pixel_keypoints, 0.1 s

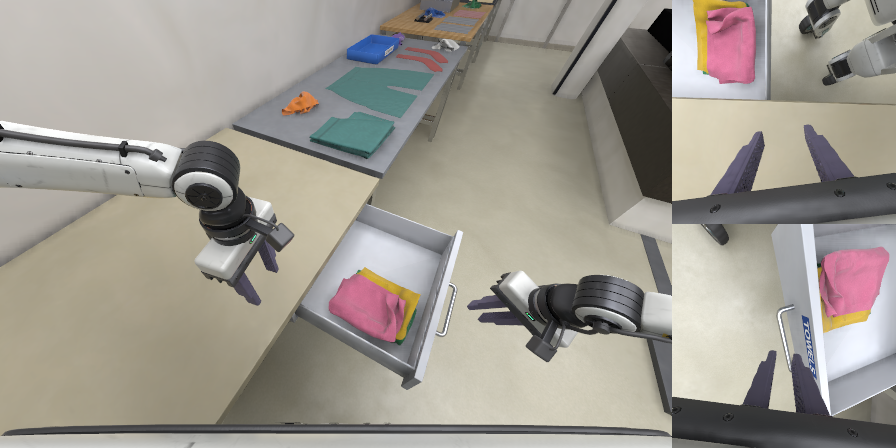R 335 203 574, -14 37 92, -61 -76 21, 24. L -141 112 476, 1 64 77, -32 73 -61, 60. Base. Head 0 50. Camera 1373, 0 -64 -77

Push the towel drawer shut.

R687627527649638526637621518 L398534480405619478428559488 B500500500
